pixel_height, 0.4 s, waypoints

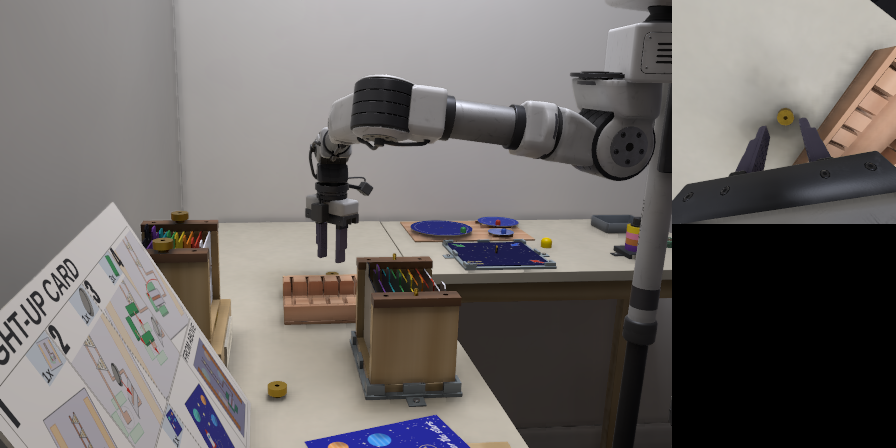R -6 396 1350, 0 100 0, 72 0 -70, 42. Base. Camera 454, 0 24 97, 100 -1 0

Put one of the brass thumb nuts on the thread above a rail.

R331273014501500500500
